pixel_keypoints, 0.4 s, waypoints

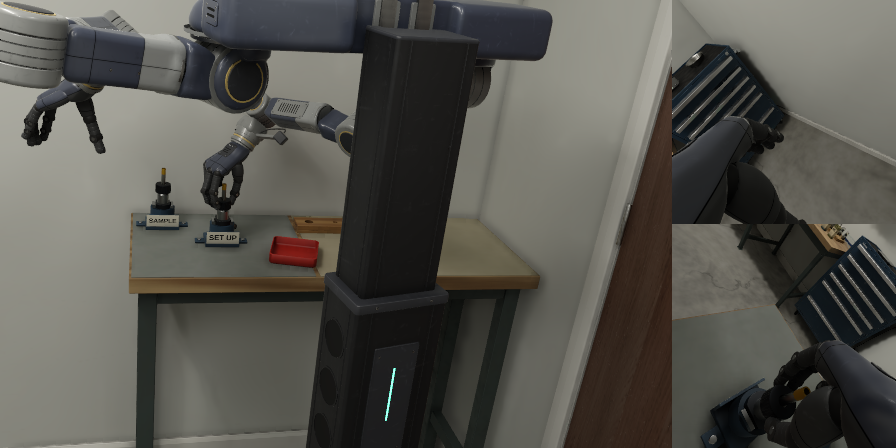R -265 -53 1692, -12 92 36, -71 18 -68, 30, tips 15 24 124, 24 70 125, 6 69 125, -10 40 66, -21 39 59. L -477 -148 1290, -8 87 49, 96 19 -19, 96, tips 15 12 123, 21 -106 124, 4 -106 125, -13 -107 122, -28 -104 102. Base. Camera 704, 11 -92 -37

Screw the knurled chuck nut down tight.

R390392500394463496382466504t503524494i499487497m499488495r500500495l501500496 L229280500264384500207368500 B500500500
